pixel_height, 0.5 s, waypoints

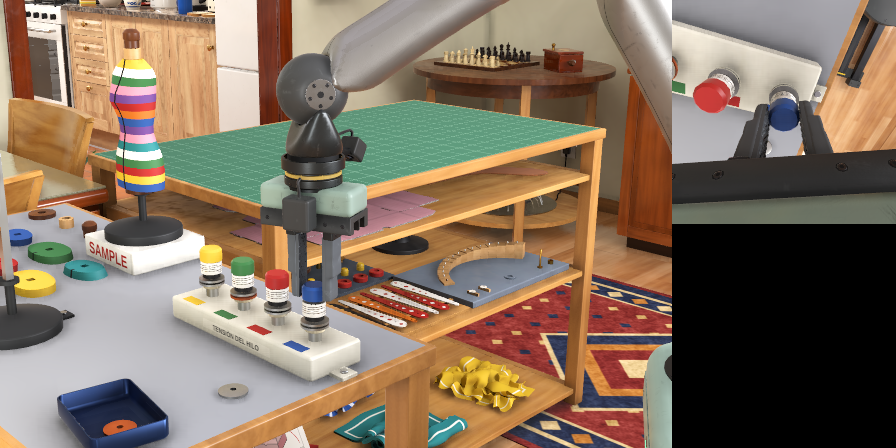R -25 371 995, 0 100 0, 90 0 -43, 27. Base. Camera 465, 0 29 96, 100 0 0

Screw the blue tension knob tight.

R313286094500624500473 B500500500
